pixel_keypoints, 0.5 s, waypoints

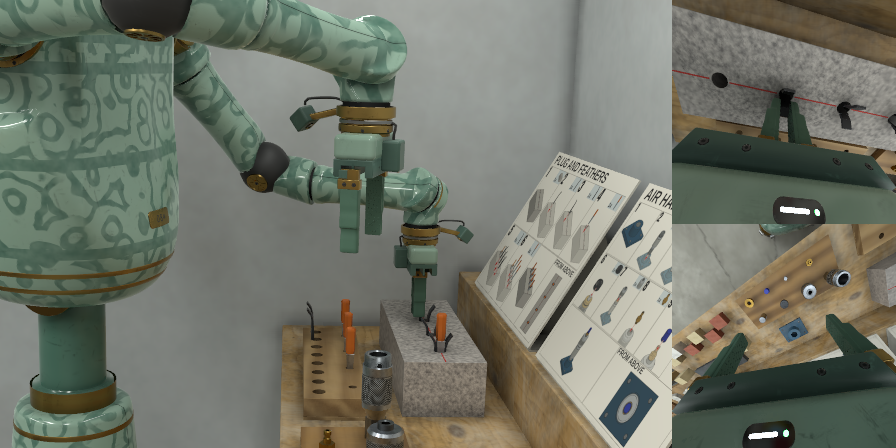R 31 11 1112, -3 98 17, 26 -16 95, 110. L 147 152 1670, -2 98 18, 5 18 -98, 12. Base. Camera 548, 3 -98 -17

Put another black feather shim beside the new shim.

R528362500 L583527500582627504580623497 B500500500
